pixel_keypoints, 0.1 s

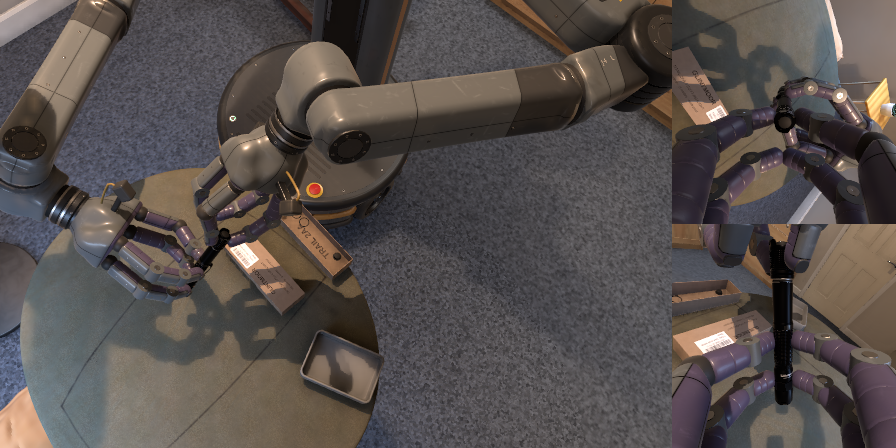R -220 75 809, 82 51 28, -11 60 -79, 11, tips 22 -16 176, 22 15 175, -22 16 175, -22 -18 175. L -166 1 766, -57 61 55, -73 -7 -68, 15, tips 22 18 176, 22 -17 176, -22 -9 172, -22 7 172. Camera 894, 10 -38 -92

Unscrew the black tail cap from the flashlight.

R282512500357566494353578506t500524488i501465480m501462478r501535482 L421417490374503495385498486t500489496i500515494m500504498r500496498
